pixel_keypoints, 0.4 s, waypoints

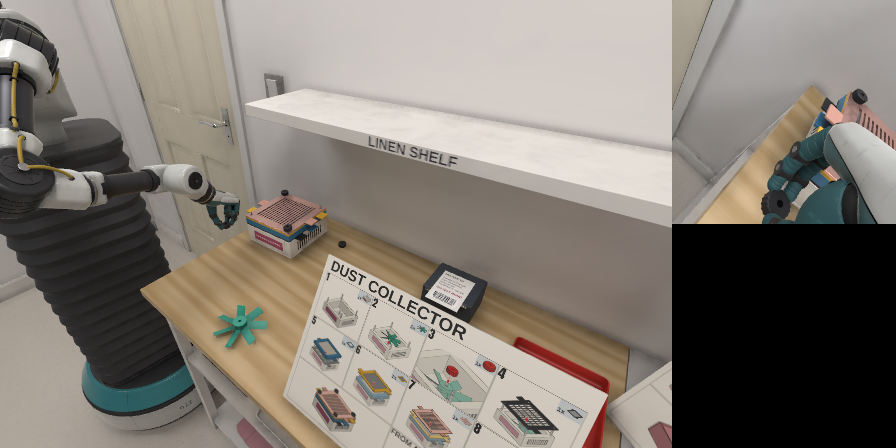R -337 -3 1021, 0 83 56, 47 -49 73, 16, tips 15 31 124, 24 62 125, 6 62 125, -10 43 56, -22 42 51. Base. Camera 647, -1 -83 -55

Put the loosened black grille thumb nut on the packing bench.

R386481496391533503397530488t503523492i498489496m500489495r500500500l501500501
